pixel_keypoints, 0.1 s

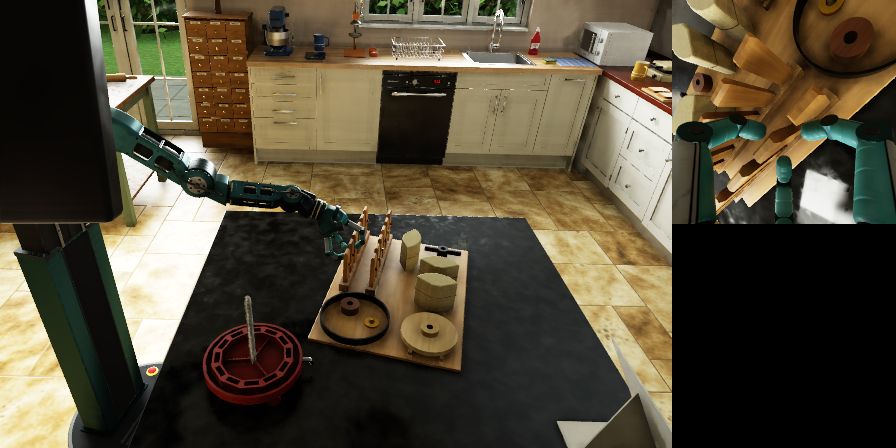R 43 85 1476, 49 81 33, -86 39 33, 44, tips 0 -30 137, 26 15 137, -26 15 137. Base. Camera 952, 2 -85 -53

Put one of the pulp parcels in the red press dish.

R493495502523536501502548503t500500500i501500500m500500500 B500500500
